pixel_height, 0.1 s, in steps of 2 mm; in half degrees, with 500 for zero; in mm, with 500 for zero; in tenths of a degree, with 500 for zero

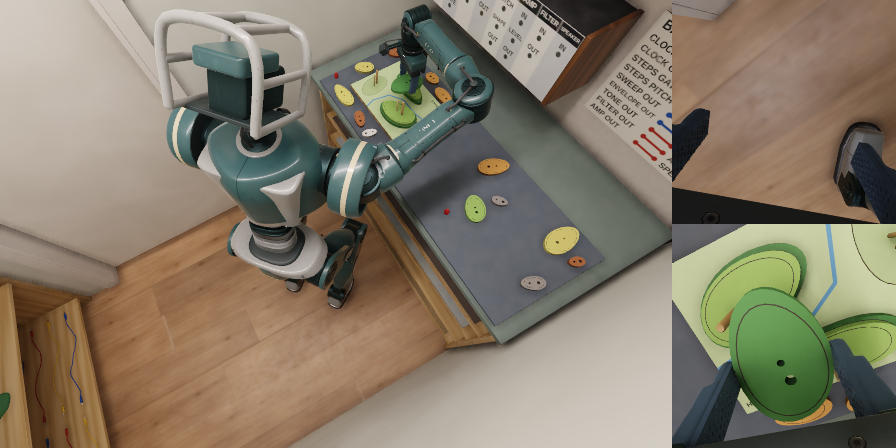R 163 834 835, 0 100 0, -30 0 95, 69. L -510 1434 694, 0 100 1, 93 1 -36, 110. Base. Camera 1773, -8 92 38, 100 8 0

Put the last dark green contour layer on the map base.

R397079466500467500489 B500500500
